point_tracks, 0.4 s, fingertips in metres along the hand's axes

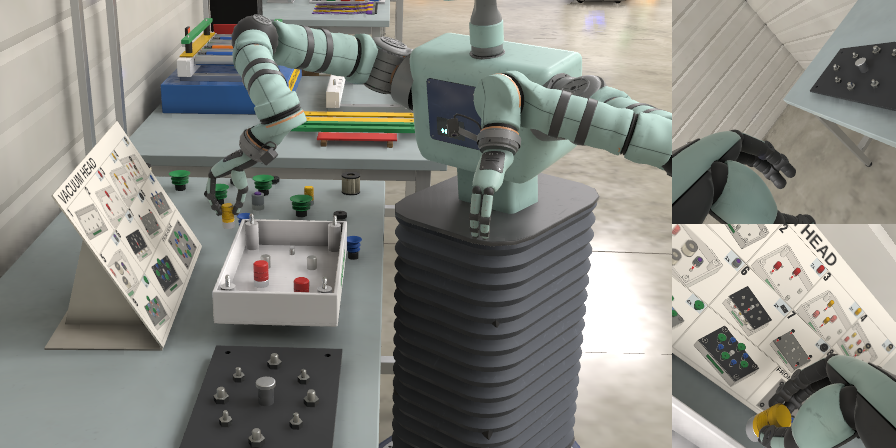R -192 -27 1692, 0 93 37, -98 -8 19, 16, tips 13 26 104, 20 54 105, 6 55 105. L 222 3 1438, 0 93 37, 24 -36 90, 35, tips 13 -15 104, 20 -63 105, 5 -63 105. Base. Camera 750, 0 -93 -37
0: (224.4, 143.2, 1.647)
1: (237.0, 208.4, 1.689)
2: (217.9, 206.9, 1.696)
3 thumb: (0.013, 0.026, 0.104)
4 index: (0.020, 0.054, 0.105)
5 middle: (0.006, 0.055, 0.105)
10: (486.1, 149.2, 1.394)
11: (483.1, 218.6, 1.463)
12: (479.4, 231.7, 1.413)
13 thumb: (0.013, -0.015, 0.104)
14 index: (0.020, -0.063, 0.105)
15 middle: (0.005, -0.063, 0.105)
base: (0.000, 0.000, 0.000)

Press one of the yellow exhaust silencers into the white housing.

0: (240.7, 159.3, 1.564)
1: (249.0, 227.0, 1.607)
2: (237.1, 226.5, 1.609)
3 thumb: (0.014, 0.037, 0.100)
4 index: (0.019, 0.048, 0.103)
5 middle: (0.006, 0.049, 0.102)
10: (486.2, 149.3, 1.394)
11: (483.2, 218.6, 1.463)
12: (479.4, 231.7, 1.413)
13 thumb: (0.013, -0.016, 0.104)
15 middle: (0.005, -0.064, 0.105)
